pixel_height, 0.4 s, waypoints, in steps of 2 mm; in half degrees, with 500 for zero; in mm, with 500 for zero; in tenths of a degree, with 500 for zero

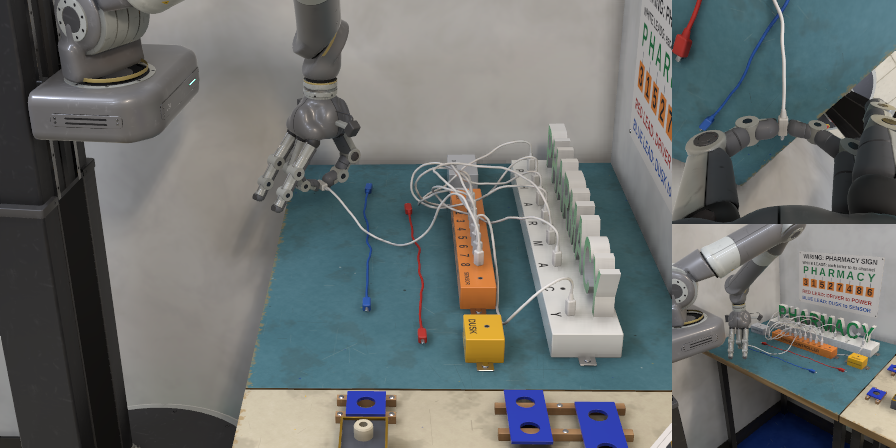R -52 800 1800, -4 100 -3, -81 -5 -58, 9, tips 0 -19 157, 30 110 169, 0 14 160, -30 111 168. Base. Camera 1660, -1 44 90, 100 3 0

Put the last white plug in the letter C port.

R343146467500517501491t500503499i500489506m500494498r500488506 B500500500
